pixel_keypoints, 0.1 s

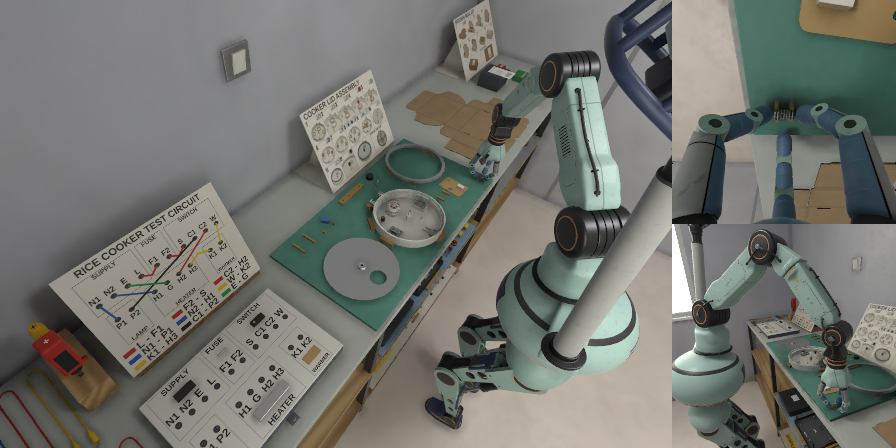R 551 -188 1456, -3 67 74, -38 -69 61, 30, tips 0 -23 147, 20 12 147, -20 12 147. Base. Camera 967, 4 -67 -74

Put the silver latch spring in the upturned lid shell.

R655385500647429502641419498t500505500i495497500m504497500 B500500500
